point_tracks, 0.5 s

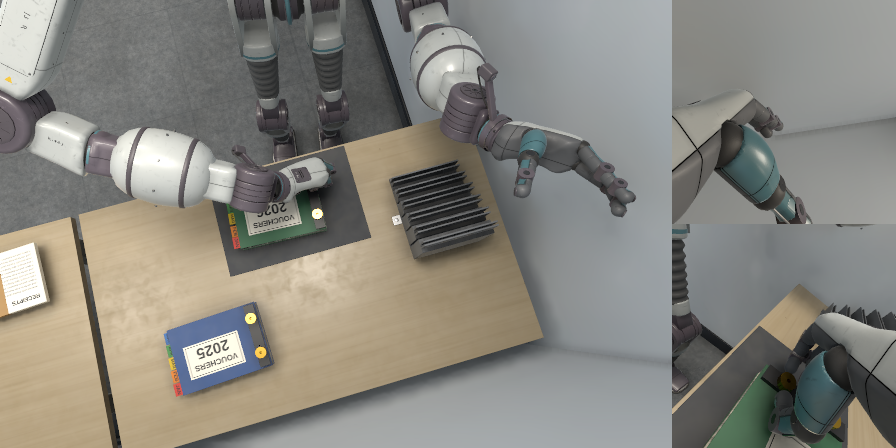R -63 -95 1184, 3 19 98, 92 -39 5, 15, tips 24 34 133, 26 83 135, 9 54 93. L 335 -44 688, -6 71 -70, -100 -10 -1, 119, tips 21 14 152, 30 -130 154, 6 -130 154. Base. Camera 1189, 1 -19 -98
0: (304.9, 169.9, 1.066)
1: (302.6, 187.1, 1.183)
2: (315.7, 181.6, 1.185)
3: (0.024, 0.034, 0.133)
4: (0.026, 0.083, 0.135)
5: (0.009, 0.054, 0.093)
10: (549.7, 142.1, 0.773)
11: (522.4, 187.0, 0.688)
12: (619.2, 196.7, 0.689)
13: (0.021, 0.014, 0.152)
14: (0.030, -0.130, 0.154)
15: (0.006, -0.130, 0.154)
base: (0.000, 0.000, 0.000)

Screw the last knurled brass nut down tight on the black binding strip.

0: (305.6, 170.4, 1.065)
1: (303.3, 187.1, 1.183)
2: (316.0, 181.0, 1.185)
3: (0.024, 0.033, 0.133)
5: (0.009, 0.054, 0.092)
10: (549.9, 141.8, 0.773)
11: (522.4, 186.6, 0.687)
12: (619.3, 196.4, 0.689)
13: (0.021, 0.013, 0.152)
